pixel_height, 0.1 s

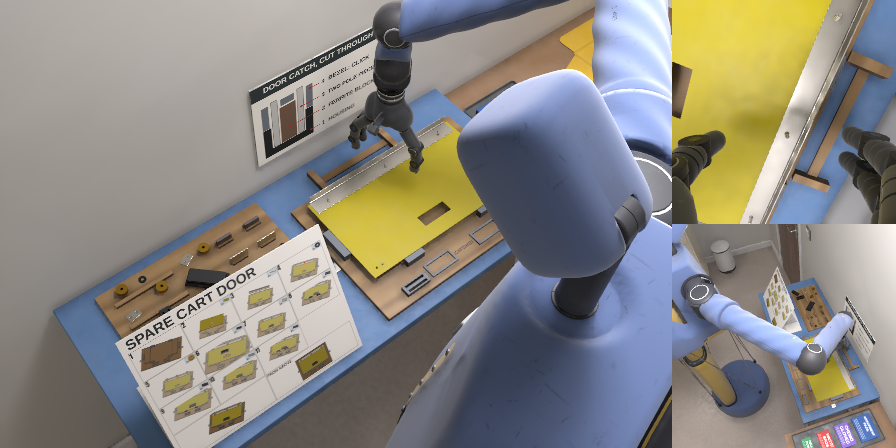R 123 1312 1145, 1 100 0, -83 1 56, 126, tips 0 -76 177, 15 72 178, -15 73 179. Base. Camera 1402, 0 81 58, 100 -1 0

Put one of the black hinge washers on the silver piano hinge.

R379154088500473500486t500506499i500489499m500490499 B500500500
